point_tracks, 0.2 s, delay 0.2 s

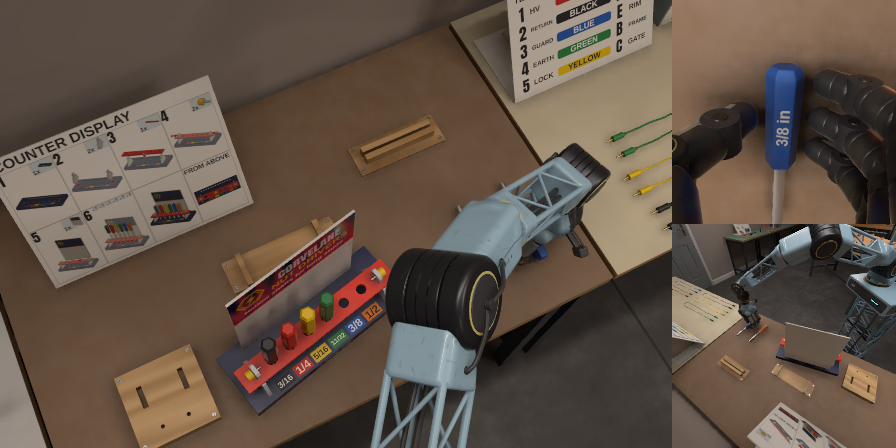R 396 28 1566, -2 39 92, -92 36 -17, 39, tips 0 -33 176, 30 30 178, 0 30 178, -30 30 178. Base. Camera 2275, 1 -39 -92
0: (550.2, 212.7, 1.456)
1: (547.1, 231.9, 1.571)
2: (521.0, 242.6, 1.561)
3: (0.000, -0.033, 0.176)
4: (0.030, 0.030, 0.178)
5: (0.000, 0.030, 0.178)
6: (-0.030, 0.030, 0.178)
base: (0.000, 0.000, 0.000)

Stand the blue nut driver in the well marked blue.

0: (549.5, 214.1, 1.461)
1: (545.8, 233.2, 1.577)
2: (521.0, 243.4, 1.567)
3: (0.000, -0.031, 0.176)
4: (0.030, 0.028, 0.178)
5: (0.000, 0.028, 0.178)
6: (-0.030, 0.029, 0.178)
